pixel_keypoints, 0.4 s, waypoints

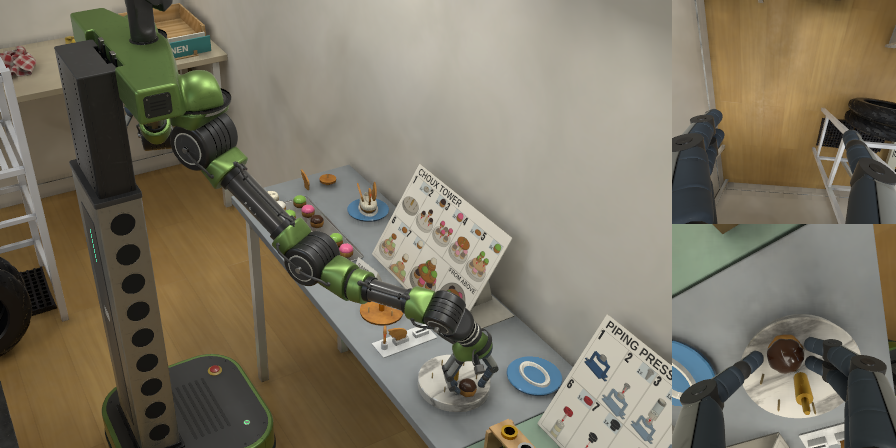R 306 368 1953, 1 83 56, -99 10 -13, 44, tips 0 -31 145, 12 30 146, -12 30 146. L -686 -315 2992, 1 83 55, -88 27 -40, 126, tips 0 75 145, 12 -74 147, -12 -74 147. Base. Camera 1444, -1 -83 -55

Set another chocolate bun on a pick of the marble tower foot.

R622637501633692502604701499t500499500i500501500m500500500 L302320500 B500500500
